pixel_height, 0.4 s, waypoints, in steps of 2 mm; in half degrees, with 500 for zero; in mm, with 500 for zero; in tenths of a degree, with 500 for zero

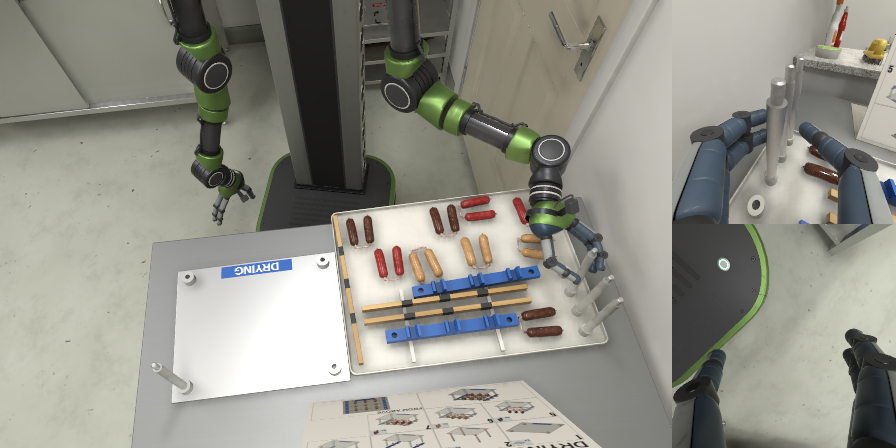R -419 1407 887, -12 99 -12, -68 -17 -71, 126, tips 0 -75 146, 12 74 147, -12 74 147. L 420 914 409, 45 25 -86, -89 2 -46, 31, tips 0 25 145, 12 -24 147, -12 -22 145. Base. Camera 1820, -5 87 50, 100 6 0

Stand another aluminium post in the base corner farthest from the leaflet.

R234206206500500500500t500500500i500500500m500500500 L569256444500503501501t500500500i500500500m500499501 B500500500
